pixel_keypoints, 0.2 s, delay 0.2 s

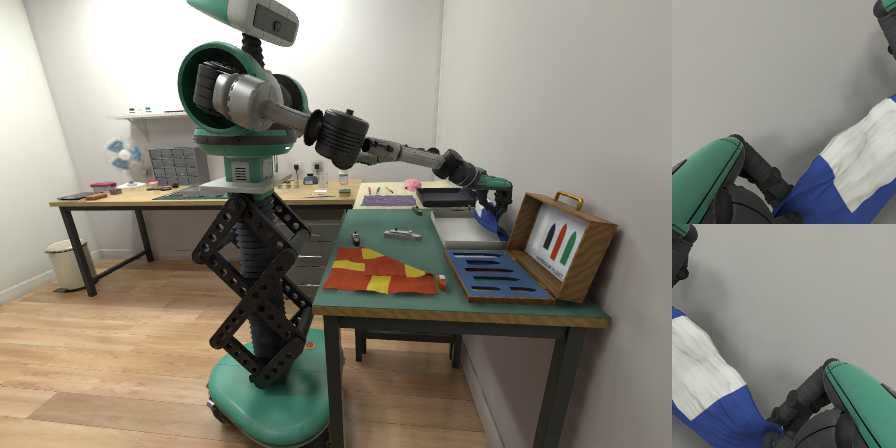R 467 -36 856, 41 87 29, 91 -41 -6, 0, tips 20 36 123, 24 48 125, 5 40 122, -10 43 56, -22 42 51. L 502 -94 1039, 38 92 14, -83 27 48, 0, tips 16 -34 123, 24 -47 125, 6 -47 122, -10 -43 56, -22 -42 51. Base. Camera 347, -4 -95 -30

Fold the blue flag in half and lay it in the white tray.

R633441522t500530486i494482491m498490493r500500500l501499501 L619424517627473516633471516t503466484i494517491m498511493r500500500l501501500 B500500500
